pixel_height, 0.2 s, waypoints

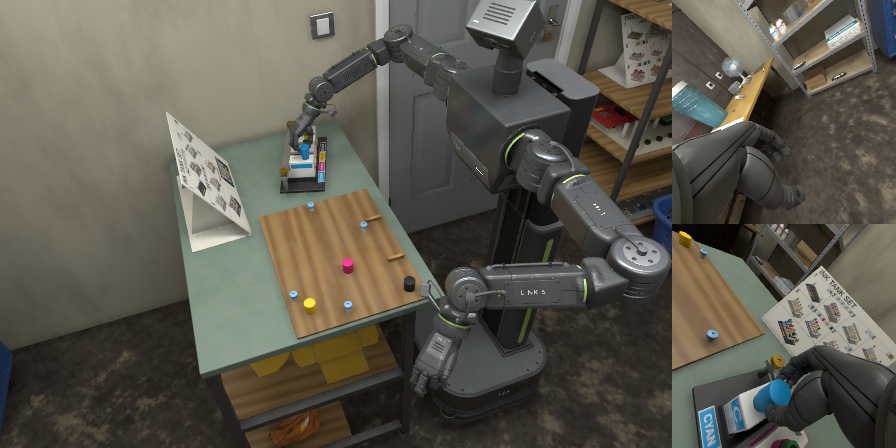R -182 984 1419, 0 100 0, -84 0 -55, 24, tips 14 20 104, 20 57 105, 5 56 105, -8 36 47, -18 35 43. L 109 896 503, 0 100 0, 61 0 80, 39, tips 13 -13 105, 20 -65 106, 6 -65 105, -9 -34 56, -18 -33 50. Base. Camera 1127, -5 69 72, 100 7 0

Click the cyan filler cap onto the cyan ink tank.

R302146143500500500485t501520494i499489497m499490496r500500500l500500500 L426377231500500500501t500500500i500500500m500499500r500500500l500500499 B500500500
